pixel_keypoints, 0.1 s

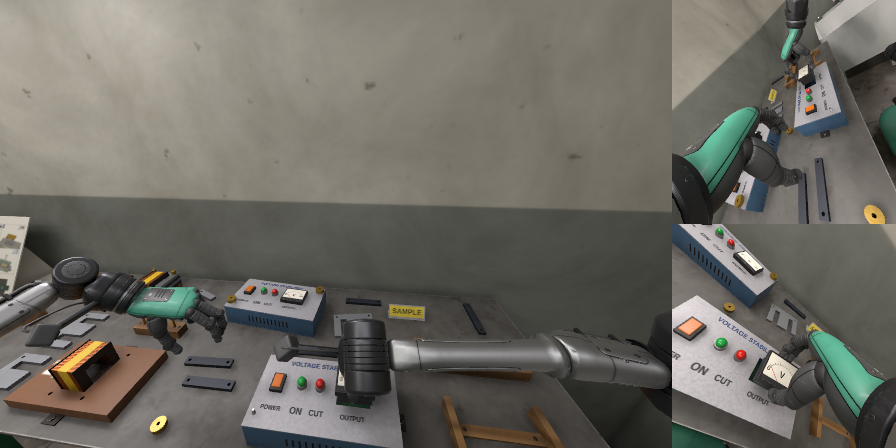R 34 287 422, 2 93 38, 12 -37 92, 50, tips 15 13 124, 23 78 125, 7 78 125, -10 42 56, -22 42 51. L -276 233 447, 24 87 43, -94 31 -10, 66, tips 15 -6 125, 24 -87 125, 6 -87 125, -10 -40 66, -21 -39 59. Base. Camera 542, -1 -93 -38

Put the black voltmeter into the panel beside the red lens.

R518657503516751520518708488t501521497i499490499m500489497r500500500l500500500 L328606499339685499385659500t500500500i500500500m500500500r500500500l500500500 B500500500
